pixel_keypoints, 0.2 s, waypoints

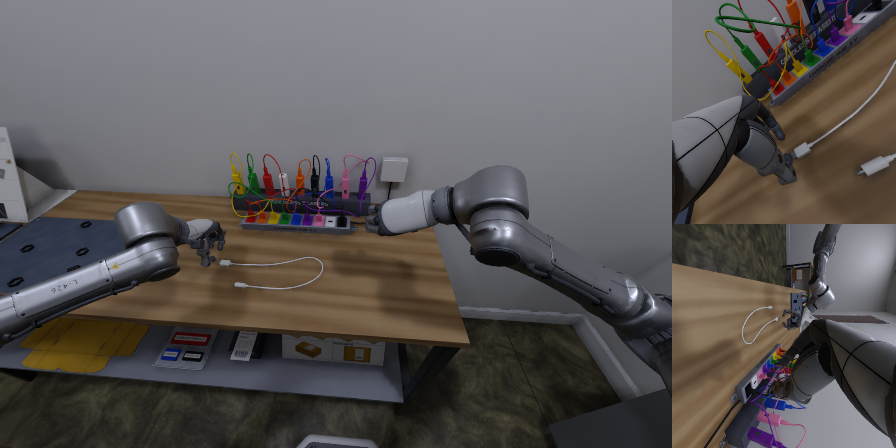R 99 -1 548, -20 1 98, -96 18 -20, 15, tips 15 29 134, 16 73 136, 7 47 80, -11 43 71. L -329 84 674, 0 74 67, -13 67 -73, 13, tips 16 -30 122, 18 -72 124, 7 -47 80, -11 -43 72. Base. Head 4 42. Camera 555, 0 -74 -67

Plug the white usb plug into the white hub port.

R568496500549495499537499501t500500500i500499500m500500500r500500500 L370508526383558529387548519t500500500m500500500r500500499 B500500500 E500500
